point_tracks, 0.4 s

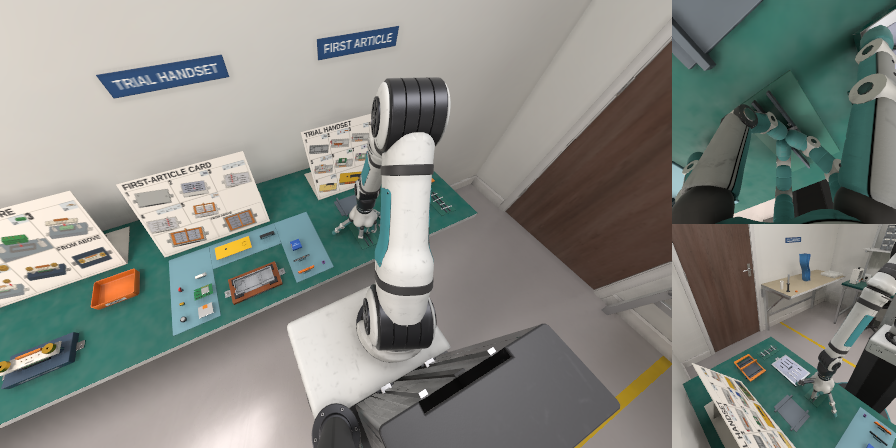R 106 27 964, 1 56 83, 45 73 -51, 2, tips 0 -8 133, 107 -34 135, 6 7 134, -6 8 133, -108 -35 133. Base. Camera 816, 0 -57 -82
0: (362.7, 212.1, 0.865)
1: (358.9, 227.4, 0.970)
2: (361.7, 231.4, 0.959)
3: (0.000, -0.008, 0.133)
4: (0.107, -0.034, 0.135)
5: (0.006, 0.007, 0.134)
6: (-0.006, 0.008, 0.133)
7: (-0.108, -0.035, 0.133)
base: (0.000, 0.000, 0.000)

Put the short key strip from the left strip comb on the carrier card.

0: (362.9, 211.8, 0.863)
1: (359.2, 227.3, 0.967)
2: (361.7, 231.0, 0.957)
3: (0.000, -0.006, 0.132)
4: (0.106, -0.035, 0.135)
5: (0.004, 0.006, 0.132)
6: (-0.005, 0.006, 0.132)
7: (-0.106, -0.034, 0.135)
